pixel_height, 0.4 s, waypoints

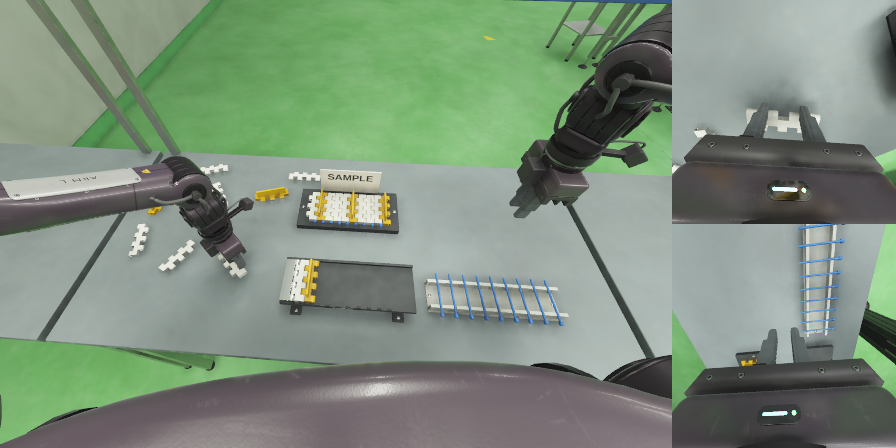R 366 418 327, 1 100 -1, -9 0 -100, 19. L -265 630 324, 0 100 0, 69 0 -72, 44. Base. Camera 665, 0 83 56, 100 0 0

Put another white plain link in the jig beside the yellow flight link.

R519206247500500500500 L273254117497544499490
